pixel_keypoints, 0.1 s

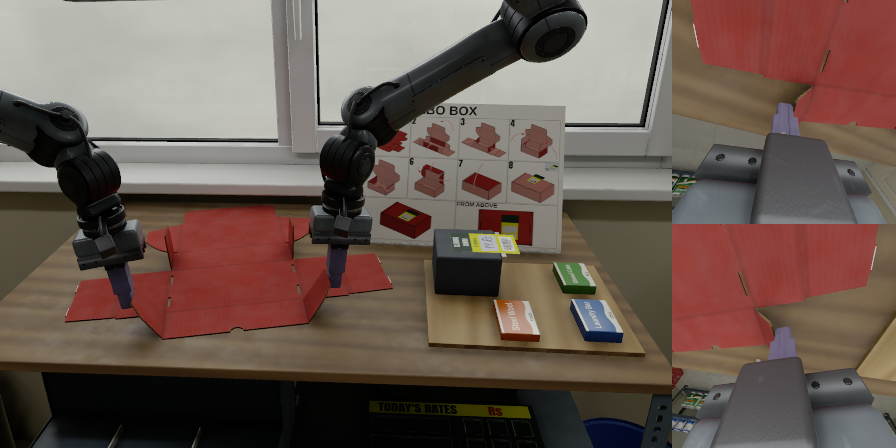R -3 91 1041, -10 92 38, 98 2 20, 0. L -335 119 989, 12 90 42, 98 -18 11, 0. Base. Camera 561, -1 -91 -41

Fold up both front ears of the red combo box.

R493474493476573491487574492 L284499499316595500300601500
